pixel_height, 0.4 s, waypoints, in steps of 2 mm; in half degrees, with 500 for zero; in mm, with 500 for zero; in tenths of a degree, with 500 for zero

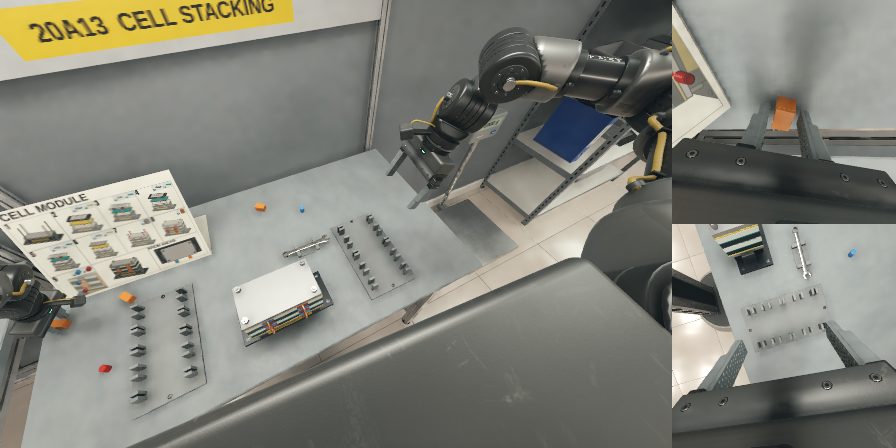R 159 426 418, -38 92 -6, -36 -8 93, 100. L -791 728 177, -34 94 -4, 11 0 -99, 35. Base. Camera 1599, 0 81 59, 100 0 0

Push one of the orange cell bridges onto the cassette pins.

R401186587 L057323435500500500465 B500500500
